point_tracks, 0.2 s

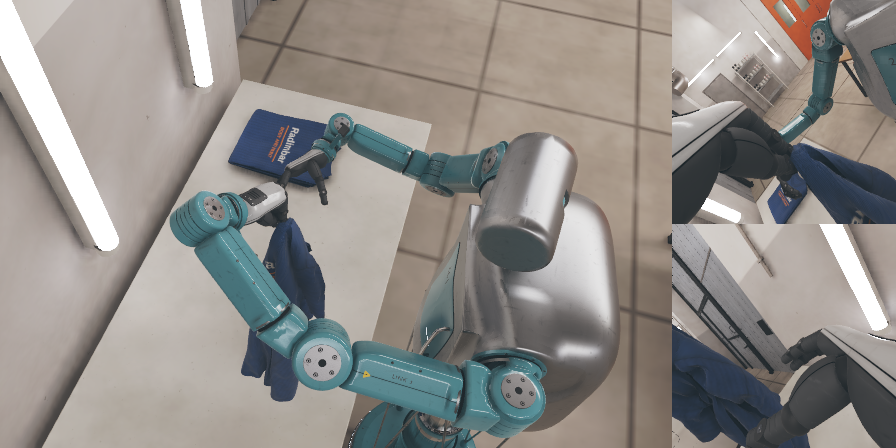R -79 -55 1468, 8 93 -37, -99 5 -10, 87, tips 15 -4 125, 21 97 126, 4 99 125. L -108 -4 1142, 12 38 92, -60 76 -24, 0, tips 14 -47 124, 23 -50 126, 4 -44 124. Base. Camera 1726, 4 -56 -83
0: (298.4, 154.4, 1.512)
1: (324.2, 198.6, 1.473)
2: (278.8, 200.8, 1.463)
3: (0.015, -0.004, 0.125)
4: (0.021, 0.097, 0.126)
5: (0.004, 0.099, 0.125)
10: (260.9, 192.4, 1.032)
11: (272.3, 224.7, 1.140)
12: (279.1, 216.4, 1.144)
13: (0.014, -0.047, 0.124)
14: (0.023, -0.050, 0.126)
15: (0.004, -0.044, 0.124)
base: (0.000, 0.000, 0.000)

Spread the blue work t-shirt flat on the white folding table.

0: (287.2, 160.2, 1.484)
1: (316.7, 204.9, 1.455)
2: (271.0, 210.0, 1.440)
3: (0.015, -0.003, 0.125)
4: (0.021, 0.096, 0.126)
5: (0.004, 0.098, 0.125)
10: (260.6, 192.5, 1.031)
11: (272.0, 224.8, 1.139)
12: (278.9, 216.5, 1.144)
13: (0.020, -0.083, 0.104)
14: (0.018, -0.023, 0.111)
15: (0.005, -0.034, 0.118)
